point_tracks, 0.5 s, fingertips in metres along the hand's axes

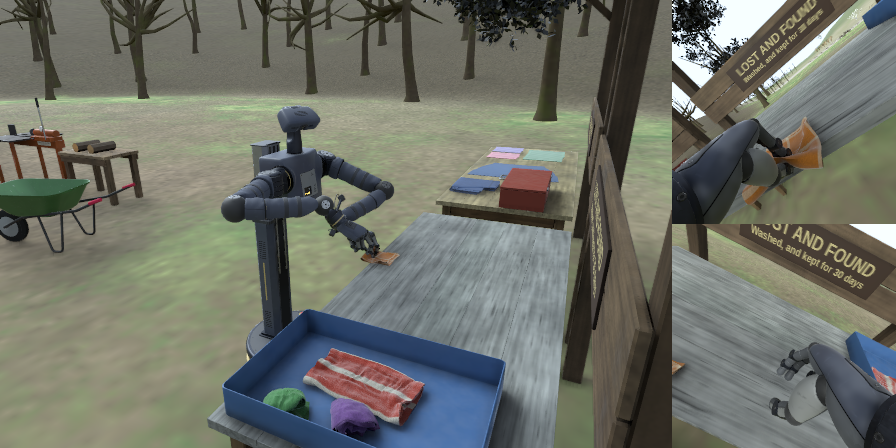R 96 95 1649, 22 84 50, 88 6 -47, 34, tips 15 22 124, 24 71 125, 6 71 125, -10 40 66, -22 39 60. L 163 136 1966, 44 89 9, -77 32 55, 0, tips 13 -39 125, 24 -49 125, 7 -53 125, -10 -40 62, -21 -40 55. Base. Camera 1616, -2 -94 -34
0: (354.7, 221.5, 1.589)
1: (354.3, 248.0, 1.662)
2: (367.6, 249.3, 1.636)
3 thumb: (0.015, 0.022, 0.124)
4 index: (0.024, 0.071, 0.125)
5 middle: (0.006, 0.071, 0.125)
6 ring: (-0.010, 0.040, 0.066)
7 little: (-0.022, 0.039, 0.060)
10: (360.1, 229.4, 1.956)
11: (370.0, 254.3, 1.972)
12: (373.7, 253.0, 1.961)
13 thumb: (0.013, -0.039, 0.125)
14 index: (0.024, -0.049, 0.125)
15 middle: (0.007, -0.053, 0.125)
16 ring: (-0.010, -0.040, 0.062)
17 little: (-0.021, -0.040, 0.055)
base: (0.000, 0.000, 0.000)

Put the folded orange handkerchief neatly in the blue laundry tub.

0: (354.7, 221.6, 1.589)
1: (354.3, 248.0, 1.662)
2: (367.7, 249.3, 1.636)
3 thumb: (0.015, 0.021, 0.125)
7 little: (-0.021, 0.039, 0.060)
10: (360.6, 228.6, 1.953)
11: (370.4, 253.6, 1.970)
12: (374.1, 252.3, 1.959)
13 thumb: (0.020, -0.080, 0.102)
14 index: (0.018, -0.030, 0.116)
15 middle: (0.004, -0.035, 0.115)
16 ring: (-0.010, -0.040, 0.058)
17 little: (-0.021, -0.041, 0.052)
